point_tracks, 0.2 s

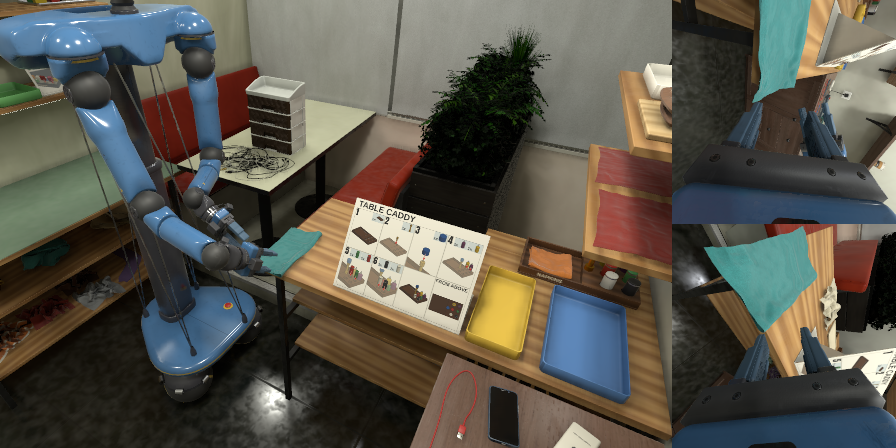R -216 120 1288, 52 14 84, 39 -92 -10, 46. L -328 63 1372, 73 68 -3, 49 -55 -68, 60. Base. Camera 915, 2 -83 -56
0: (241.5, 257.9, 1.187)
1: (264.4, 269.3, 1.291)
2: (272.0, 250.9, 1.285)
10: (214.7, 217.6, 1.375)
11: (243.7, 235.3, 1.345)
12: (236.2, 247.2, 1.399)
base: (0.000, 0.000, 0.000)

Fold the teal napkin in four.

0: (242.2, 262.9, 1.199)
1: (264.9, 273.9, 1.303)
2: (272.4, 255.7, 1.297)
10: (215.6, 222.3, 1.387)
11: (244.3, 240.0, 1.357)
12: (236.9, 251.6, 1.411)
